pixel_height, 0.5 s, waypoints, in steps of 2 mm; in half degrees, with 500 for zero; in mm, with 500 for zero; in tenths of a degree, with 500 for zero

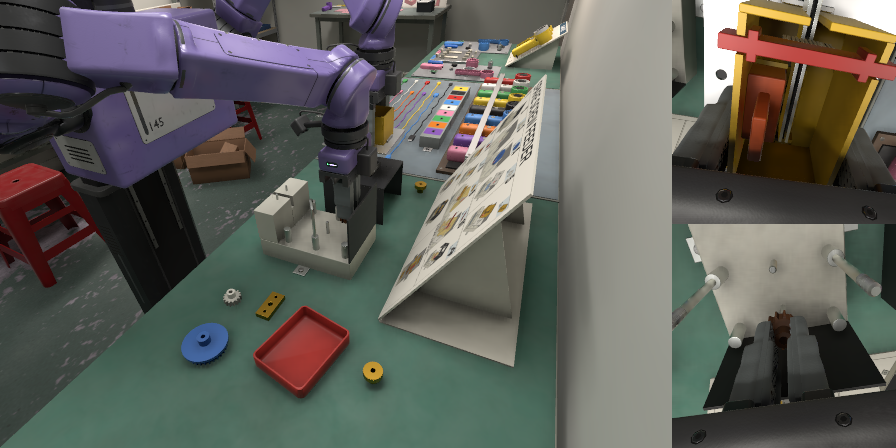R 3 359 523, 0 100 0, 43 -1 90, 12. L 60 296 695, 0 100 0, 43 0 90, 64. Base. Camera 1244, -3 60 80, 100 5 0

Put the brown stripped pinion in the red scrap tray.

R342165487500500500488 L373130474500500500490 B500500500
